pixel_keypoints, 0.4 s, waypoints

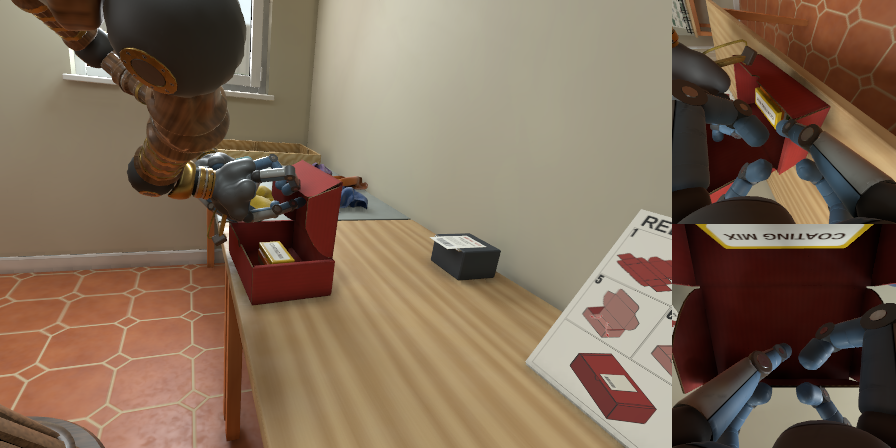R -81 -49 811, 87 15 47, -9 -89 44, 13, tips 0 1 179, 35 0 132, 1 33 132, -33 -1 132. L -240 -18 896, 45 79 -41, -86 51 3, 14, tips 0 -1 177, 34 0 132, 0 -34 132, -34 0 132. Base. Camera 380, 10 -94 -31

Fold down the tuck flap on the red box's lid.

R402373450445441455450422468t500500501i500500500m499501500r499500501 L381434501387499502407482501t500522510i500500500m500500500r500500500 B500500500
